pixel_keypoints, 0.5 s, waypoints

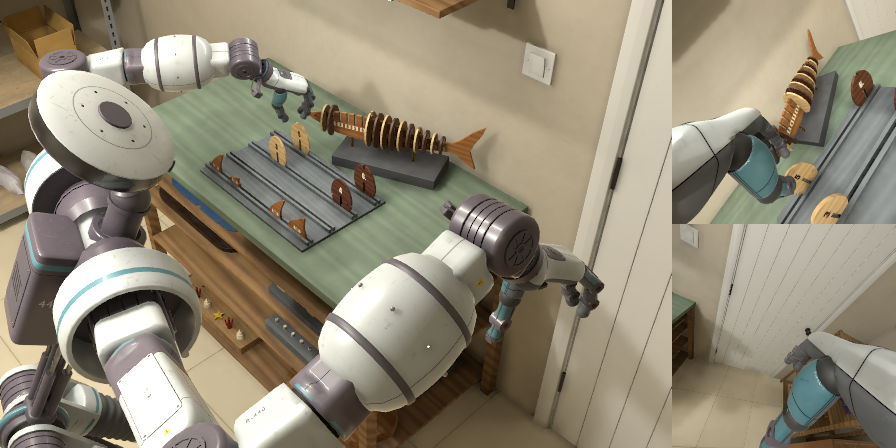R 293 134 1123, 3 76 65, 91 -29 29, 119, tips 21 -14 152, 30 130 154, 6 130 155. L -119 -311 2182, 2 61 79, -93 29 -20, 32, tips 21 -32 153, 30 -84 154, 5 -84 155. Base. Camera 1360, -3 -76 -65

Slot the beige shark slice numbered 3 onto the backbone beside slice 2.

R711546500 L442309501434364497450351504t500500500i500500500m500501500 B500500500
